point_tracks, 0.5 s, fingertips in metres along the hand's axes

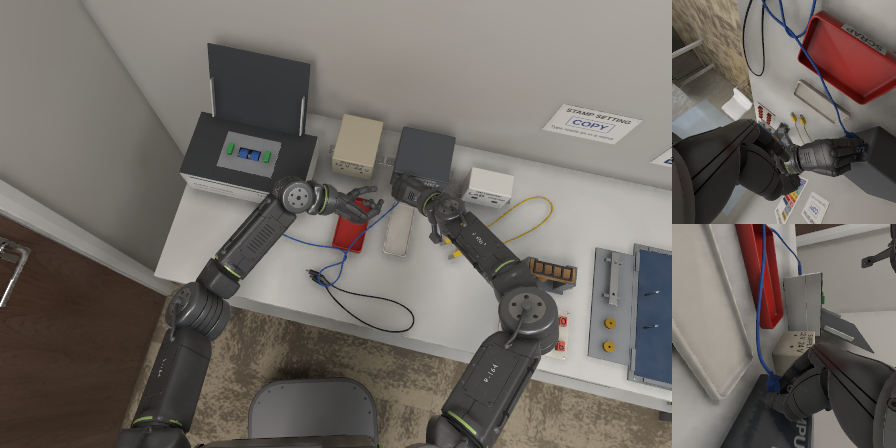R 171 -99 1202, 9 -41 91, -97 -25 -1, 4, tips 18 28 104, 14 51 106, 6 37 52, -8 36 47, -18 35 43. L 89 -60 1057, 79 -49 38, -43 -87 -22, 10, tips 13 -23 104, 13 -55 106, 5 -36 62, -8 -34 55, -18 -33 50. Base. Camera 1159, 1 -31 -95
0: (405.0, 201.1, 1.093)
1: (407.7, 184.8, 1.202)
2: (398.5, 182.4, 1.202)
3 thumb: (0.018, 0.028, 0.104)
4 index: (0.014, 0.051, 0.106)
5 middle: (0.006, 0.037, 0.052)
6 ring: (-0.008, 0.036, 0.047)
7 little: (-0.018, 0.035, 0.043)
10: (332.4, 222.0, 1.011)
11: (372.6, 189.5, 1.053)
12: (378.2, 201.5, 1.060)
13 thumb: (0.013, -0.023, 0.104)
14 index: (0.013, -0.055, 0.106)
15 middle: (0.005, -0.036, 0.062)
16 ring: (-0.008, -0.034, 0.055)
17 little: (-0.018, -0.033, 0.050)
base: (0.000, 0.000, 0.000)

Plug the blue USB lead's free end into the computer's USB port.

0: (405.2, 203.0, 1.094)
1: (407.5, 186.2, 1.203)
2: (399.8, 184.2, 1.203)
3 thumb: (0.016, 0.051, 0.093)
4 index: (0.019, 0.023, 0.093)
6 ring: (-0.008, 0.035, 0.047)
10: (333.3, 220.9, 1.013)
11: (373.3, 188.6, 1.056)
12: (378.9, 200.7, 1.063)
14 index: (0.012, -0.055, 0.106)
16 ring: (-0.008, -0.034, 0.054)
17 little: (-0.018, -0.033, 0.049)
